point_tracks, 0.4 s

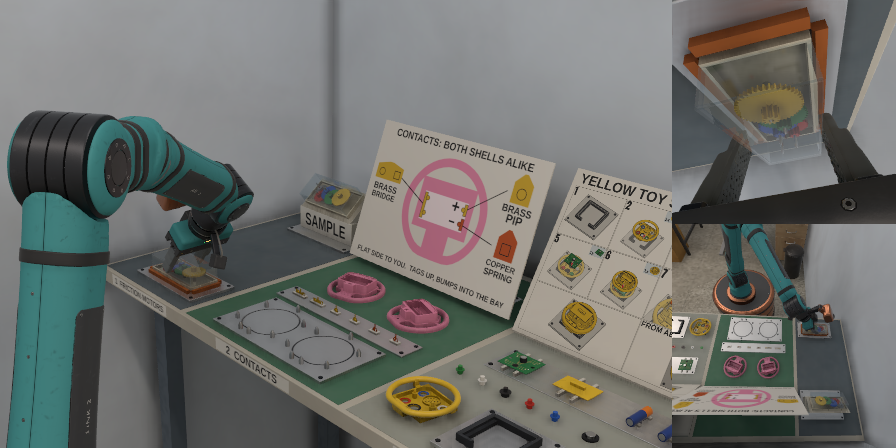R -291 71 1781, -43 55 72, -75 22 -62, 59. Camera 1513, 1 -94 -34
0: (203.2, 225.4, 1.695)
1: (200.2, 255.0, 1.806)
2: (165.0, 265.0, 1.757)

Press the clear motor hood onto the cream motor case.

0: (203.2, 232.3, 1.700)
1: (198.0, 262.1, 1.807)
2: (167.5, 271.0, 1.764)
